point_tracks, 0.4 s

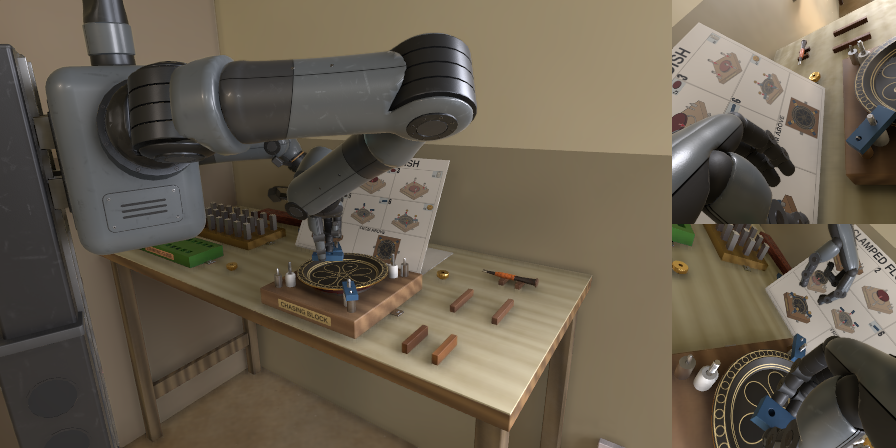R -28 59 956, 5 95 29, 7 -30 95, 19, tips 17 28 123, 25 64 124, 6 63 124, -14 43 56. L -37 -36 1229, 4 96 29, -99 1 10, 36, tips 17 -20 124, 26 -73 125, 6 -73 124, -13 -40 67. Base. Camera 469, -4 -95 -29
0: (318.4, 196.5, 0.921)
1: (321.0, 253.9, 0.938)
2: (322.9, 247.4, 0.975)
3: (0.017, 0.028, 0.123)
4: (0.025, 0.064, 0.124)
5: (0.006, 0.063, 0.124)
6: (-0.014, 0.043, 0.056)
10: (319.3, 167.1, 1.194)
11: (311.5, 210.3, 1.232)
12: (331.6, 210.0, 1.226)
13: (0.017, -0.020, 0.124)
14: (0.026, -0.073, 0.125)
15: (0.006, -0.073, 0.124)
16: (-0.013, -0.040, 0.067)
base: (0.000, 0.000, 0.000)

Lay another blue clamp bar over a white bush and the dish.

0: (280.0, 194.9, 0.949)
1: (284.4, 249.4, 0.972)
2: (284.7, 245.6, 0.996)
3: (0.019, 0.042, 0.119)
4: (0.024, 0.056, 0.122)
5: (0.006, 0.056, 0.121)
6: (-0.013, 0.043, 0.056)
10: (319.3, 167.4, 1.194)
11: (311.5, 210.5, 1.231)
12: (331.6, 210.2, 1.226)
14: (0.025, -0.073, 0.125)
16: (-0.013, -0.040, 0.066)
